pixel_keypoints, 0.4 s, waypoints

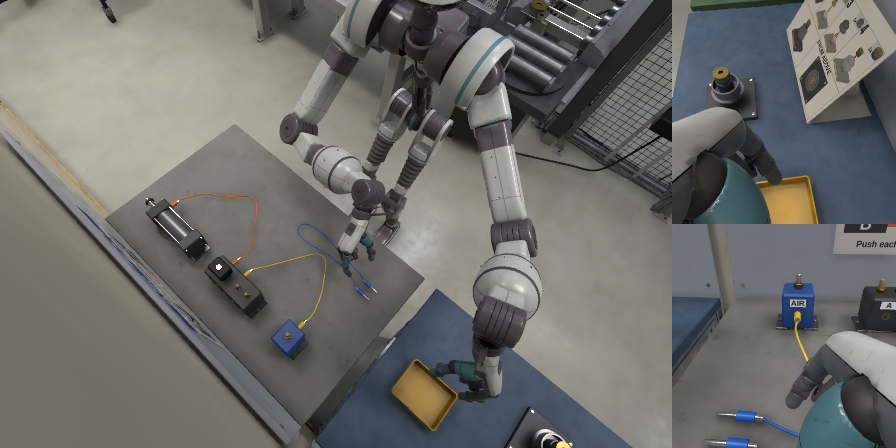R 80 136 1272, 27 75 60, -80 52 -30, 49, tips 22 10 153, 21 106 154, 9 54 92. L 273 382 899, -57 47 68, -75 -64 -18, 50, tips 21 -10 153, 21 -106 155, 9 -55 93. Base. Camera 2110, 5 -44 -90

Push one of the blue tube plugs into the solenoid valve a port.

R517526505536554506518574503t500500500i500500500m500500500 L655722500604726501622749499t501500500i500500500m500500500 B500499500
